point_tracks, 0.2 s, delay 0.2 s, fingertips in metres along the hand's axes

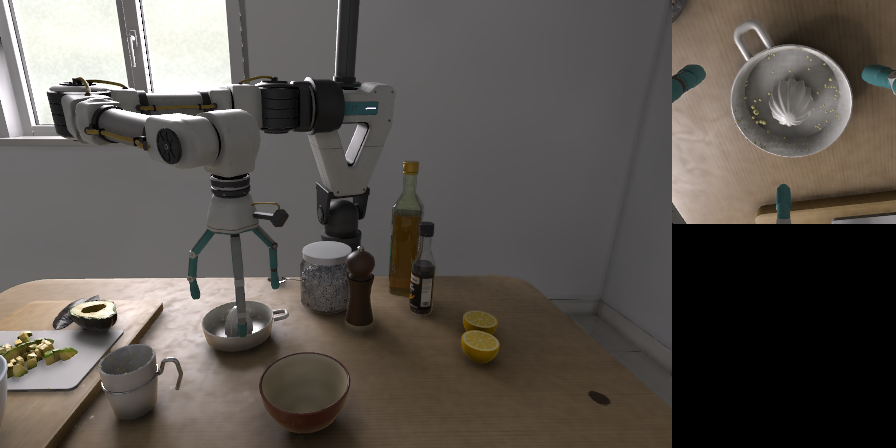R -174 138 688, -4 92 38, -67 25 -69, 152, tips 0 -83 200, 71 41 200, -72 41 199. Base. Camera 405, 0 -95 -30
0: (233.5, 239.1, 0.643)
1: (275.2, 282.7, 0.748)
2: (192.6, 320.9, 0.629)
3 thumb: (0.000, -0.083, 0.200)
4 index: (0.071, 0.041, 0.200)
5 middle: (-0.072, 0.041, 0.199)
base: (0.000, 0.000, 0.000)

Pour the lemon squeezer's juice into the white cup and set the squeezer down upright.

0: (240.6, 191.8, 0.671)
1: (275.4, 255.6, 0.746)
2: (190.9, 264.3, 0.618)
